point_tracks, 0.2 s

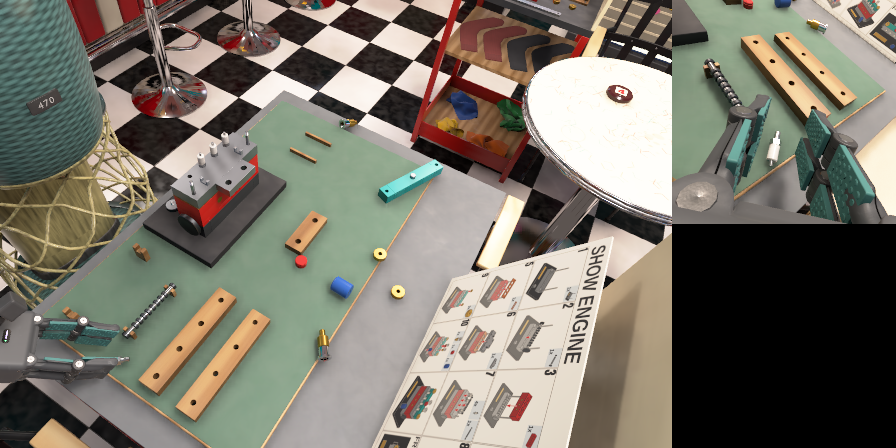R -342 183 648, 74 24 63, 23 79 -57, 37. Base. Camera 724, 10 -59 -80
0: (-2.4, 344.3, 0.572)
1: (99.7, 331.6, 0.664)
2: (96.9, 369.2, 0.632)
base: (0.000, 0.000, 0.000)

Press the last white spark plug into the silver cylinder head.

0: (3.6, 349.2, 0.585)
1: (103.0, 336.3, 0.676)
2: (100.3, 373.4, 0.644)
